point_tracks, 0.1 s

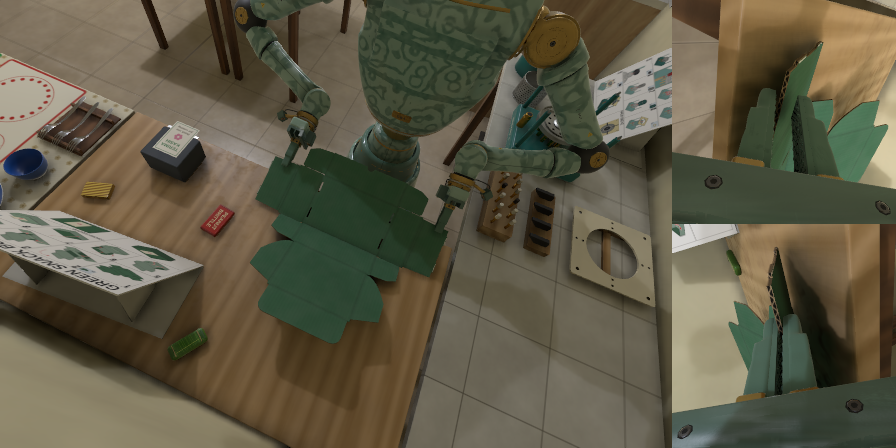R -146 -181 933, -42 91 -8, 4 11 99, 2. L 292 10 894, -35 90 24, -19 18 -97, 14. Base. Camera 1587, 12 -44 -89
0: (302.7, 126.0, 0.943)
1: (284.7, 160.7, 0.922)
2: (286.2, 162.9, 0.944)
10: (457.0, 187.0, 0.865)
11: (438.9, 227.7, 0.877)
12: (437.3, 225.4, 0.911)
base: (0.000, 0.000, 0.000)

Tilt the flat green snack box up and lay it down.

0: (305.0, 132.7, 0.990)
1: (287.2, 163.0, 0.951)
2: (288.0, 165.9, 0.970)
10: (454.0, 189.3, 0.892)
11: (436.5, 228.8, 0.903)
12: (435.0, 226.3, 0.939)
